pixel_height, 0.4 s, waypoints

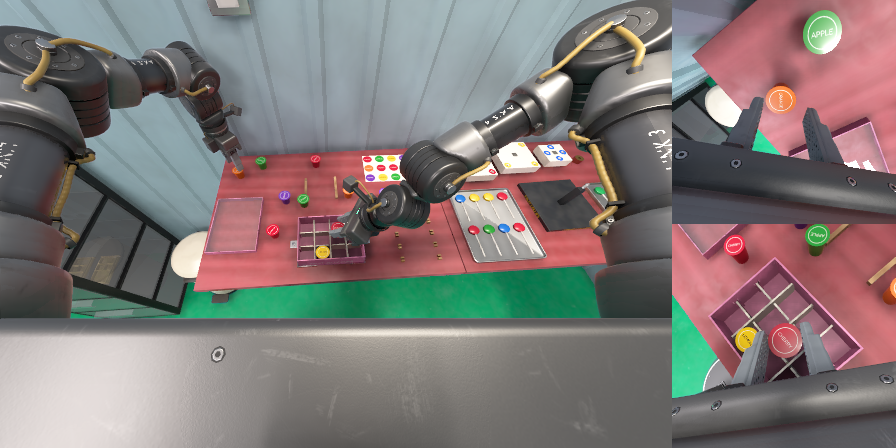R 7 505 288, -55 80 26, 44 0 90, 36. L -328 531 539, 0 100 0, 75 0 -67, 45. Base. Head 0 60. Camera 598, 0 86 50, 100 0 0

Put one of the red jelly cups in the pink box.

R338226091500500500499 L233162065500501501500 B500500500
